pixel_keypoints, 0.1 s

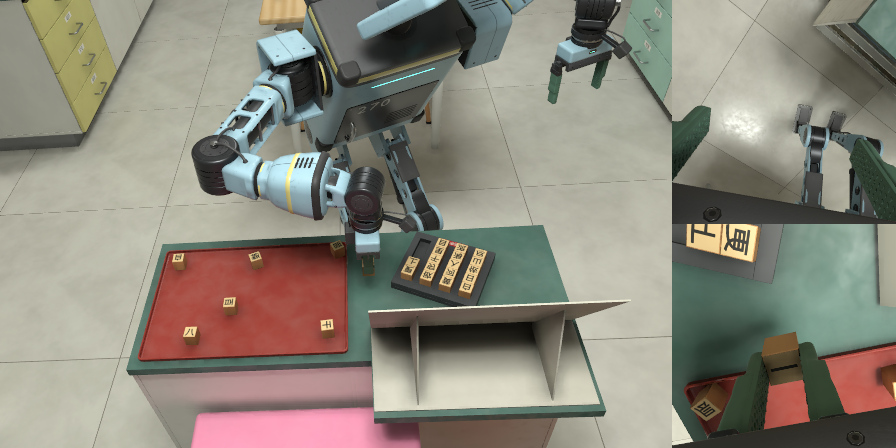R 69 83 1273, 7 70 71, 0 71 -70, 25. L 541 -304 1339, 8 70 71, -91 33 -23, 110. Base. Camera 1056, -8 -70 -71

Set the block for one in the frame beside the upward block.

R544486510544539503547549517 L747226500 B500500500
